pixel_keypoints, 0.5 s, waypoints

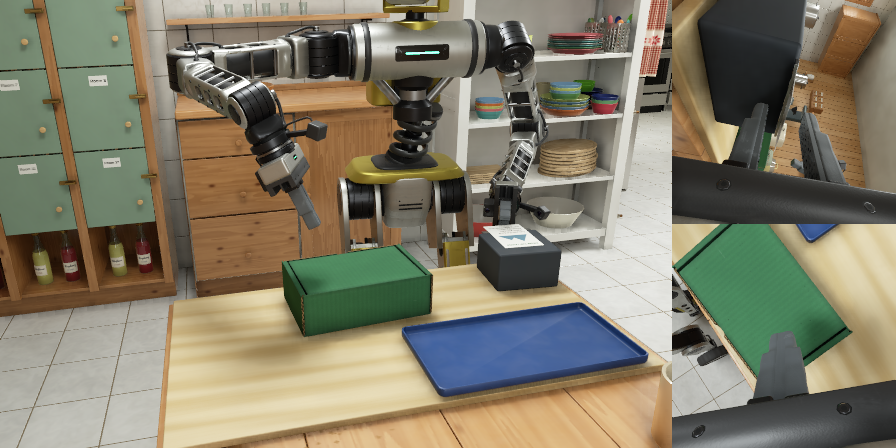R -40 -6 965, 44 86 26, -14 35 -92, 0. L 344 3 1191, -27 38 -88, -4 -92 -39, 30. Base. Camera 1302, -3 -93 -36

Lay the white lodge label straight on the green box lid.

R442397500 L667470500667494505666507495 B500500500
